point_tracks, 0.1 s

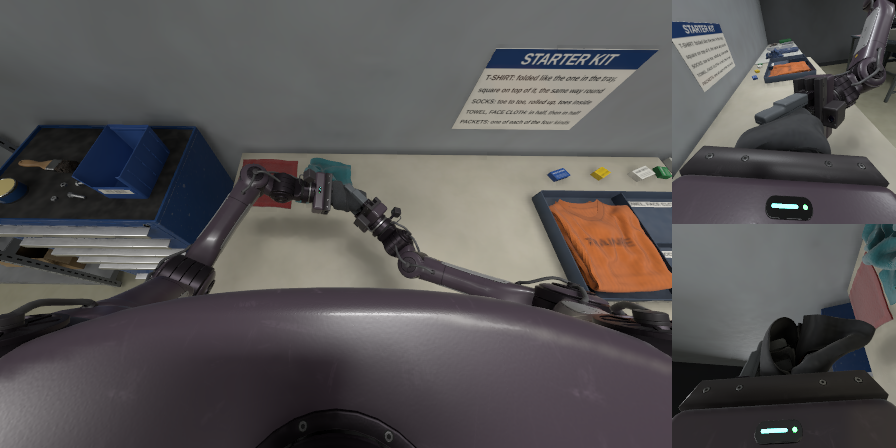R 31 -91 668, -70 -70 14, -25 43 87, 46. L 53 -77 664, 97 11 21, -5 97 -24, 11. Base. Head 0 63. Camera 814, 0 -45 -89
0: (374.5, 220.6, 0.650)
1: (348.7, 186.1, 0.639)
2: (342.2, 198.4, 0.696)
10: (312.9, 191.3, 0.638)
11: (352.9, 201.9, 0.660)
12: (353.2, 191.9, 0.668)
base: (0.000, 0.000, 0.000)
head: (-0.001, 1.100)

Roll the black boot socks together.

0: (374.7, 220.5, 0.650)
1: (349.2, 185.3, 0.636)
2: (342.0, 198.9, 0.699)
10: (312.9, 191.4, 0.638)
11: (352.9, 201.9, 0.660)
12: (353.2, 191.9, 0.667)
head: (0.001, 1.099)
